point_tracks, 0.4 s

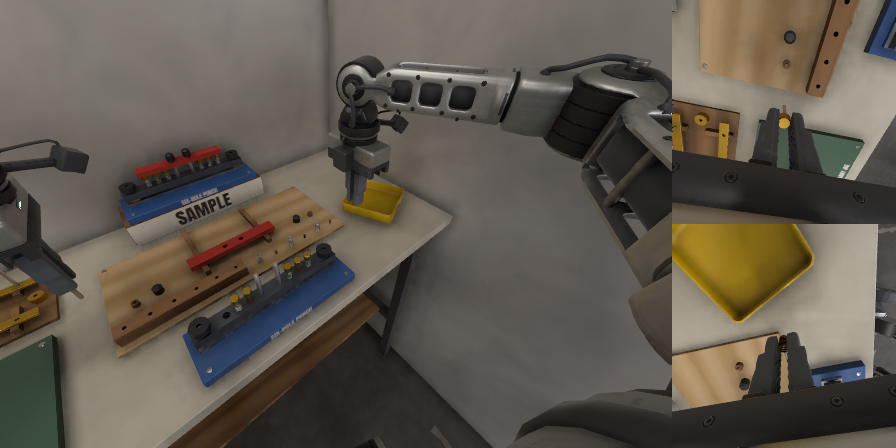R 38 -56 531, 0 75 66, 65 50 -57, 9. L -349 70 335, 0 74 67, 65 51 -57, 11. Base. Camera 384, 0 -75 -67
0: (357.3, 138.1, 0.451)
1: (349.1, 192.3, 0.539)
2: (359.0, 198.6, 0.522)
10: (-26.3, 203.1, 0.255)
11: (60.8, 286.1, 0.326)
12: (59.4, 270.6, 0.344)
base: (0.000, 0.000, 0.000)

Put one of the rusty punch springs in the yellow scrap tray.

0: (376.1, 137.7, 0.501)
1: (367.3, 188.1, 0.587)
2: (373.9, 192.0, 0.575)
10: (-26.4, 203.2, 0.255)
11: (60.5, 283.2, 0.329)
12: (59.6, 273.3, 0.340)
